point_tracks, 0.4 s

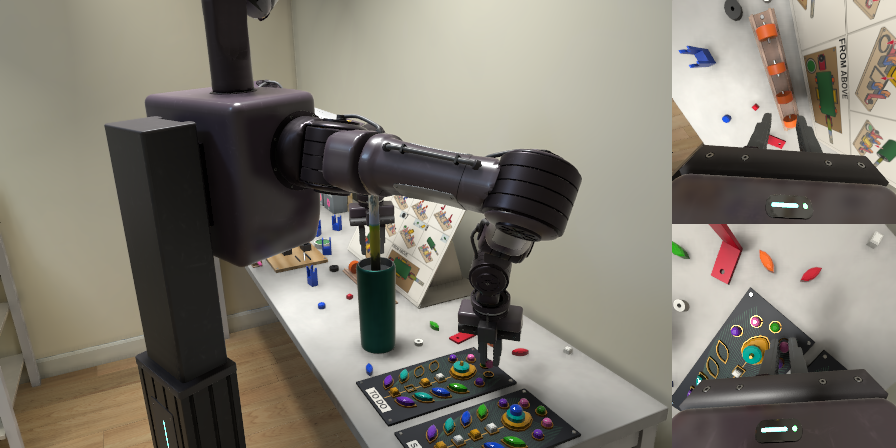R 299 259 1069, 14 85 50, 92 8 -39, 13. L 94 64 1416, 5 94 33, 100 -6 2, 35. Base. Camera 1460, -5 -94 -33
0: (489.3, 308.6, 1.009)
1: (480.4, 355.1, 1.075)
2: (497.9, 358.0, 1.062)
10: (370.1, 203.3, 1.376)
11: (382.3, 247.2, 1.416)
12: (360.9, 248.5, 1.415)
base: (0.000, 0.000, 0.000)

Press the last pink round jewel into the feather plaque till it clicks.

0: (489.3, 309.7, 1.009)
1: (483.8, 356.7, 1.073)
2: (494.4, 358.5, 1.066)
10: (370.1, 203.3, 1.376)
11: (382.3, 247.1, 1.416)
12: (360.9, 248.5, 1.415)
